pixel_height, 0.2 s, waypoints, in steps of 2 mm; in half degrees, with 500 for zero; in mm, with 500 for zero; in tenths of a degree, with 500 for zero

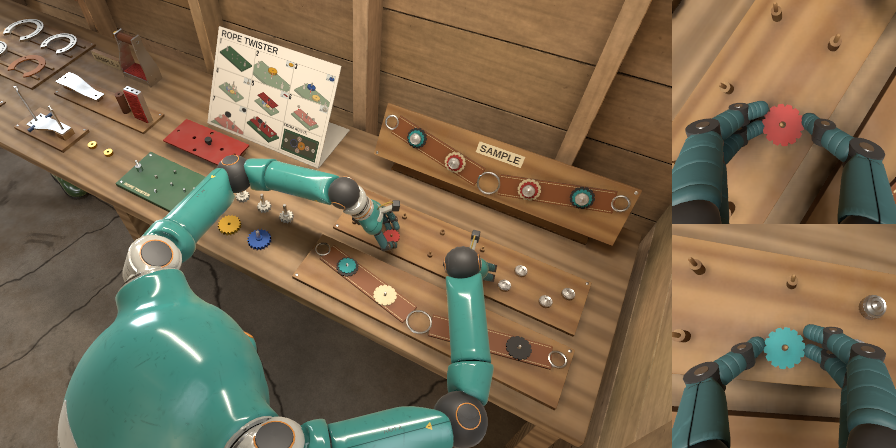R 299 1069 668, 30 83 47, 92 -13 -36, 39, tips 0 -28 145, 12 28 146, -12 28 147. L 113 1070 774, 52 85 10, 0 12 -99, 35, tips 0 26 144, 12 -24 146, -12 -27 146. Base. Camera 1949, -2 80 61, 100 3 0

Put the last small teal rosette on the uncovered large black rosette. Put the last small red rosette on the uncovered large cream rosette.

R471266444500500500481t500507498i500495499m500494499 L392232443500500501484t500495500i500502500m500506500
